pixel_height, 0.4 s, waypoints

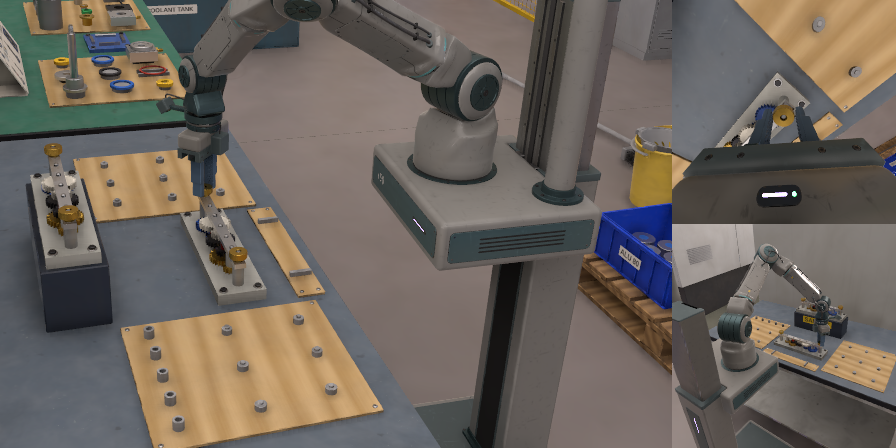R -211 788 1665, 0 100 0, 40 0 92, 33. Base. Camera 870, 2 46 89, 100 -5 0

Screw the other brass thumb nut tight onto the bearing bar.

R204184082501487499507 B500500500
